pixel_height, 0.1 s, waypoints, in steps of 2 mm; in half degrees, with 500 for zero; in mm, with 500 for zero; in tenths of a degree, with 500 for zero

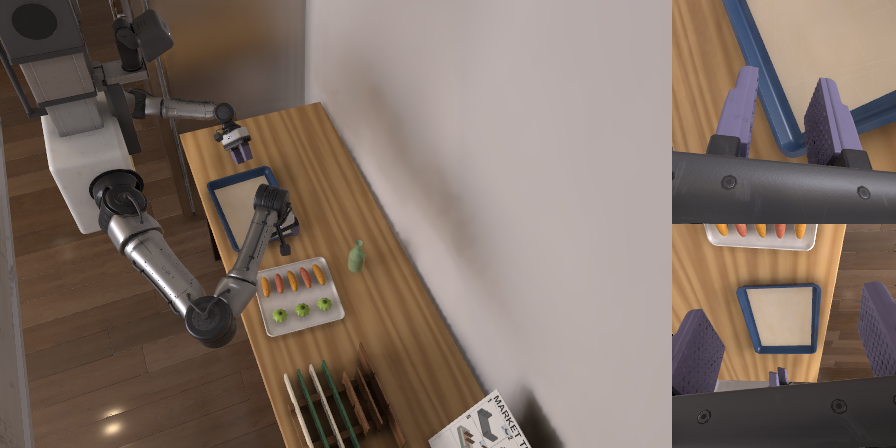R -96 1301 921, 2 100 8, -86 6 -51, 94. L -254 1583 1464, 40 60 -69, -73 67 16, 35. Base. Camera 2579, 4 80 60, 100 -5 0

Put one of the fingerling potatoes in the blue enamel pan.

R275236639 L249159503490476519500
